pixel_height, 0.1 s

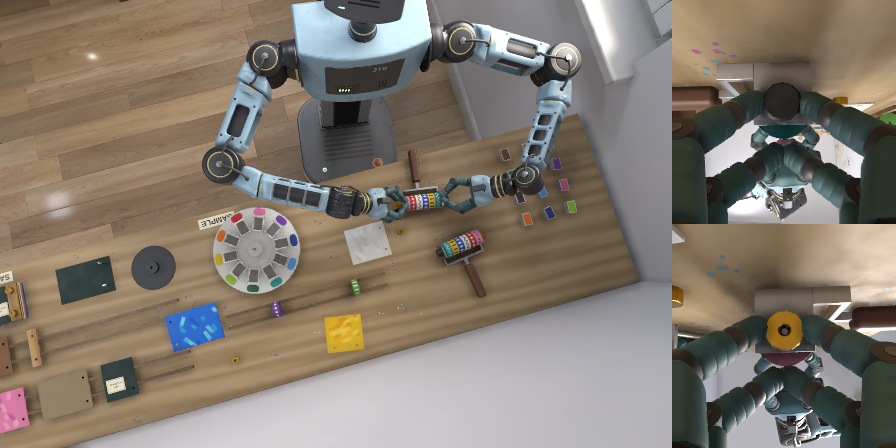R 192 1117 196, 80 59 9, -9 -3 100, 17, tips 18 -16 130, 19 17 131, -19 5 126, -19 -6 126. L 322 1114 213, -80 59 -10, 11 -3 -99, 18, tips 18 16 130, 19 -18 131, -19 -5 127, -19 6 127. Base. Camera 1164, 0 99 12, 100 0 0

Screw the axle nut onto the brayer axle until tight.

R400205047545499504485t500516493i500474488m500488494r500512494 L444195048456501495485t500485493i500525489m500511494r500489494 B500500500
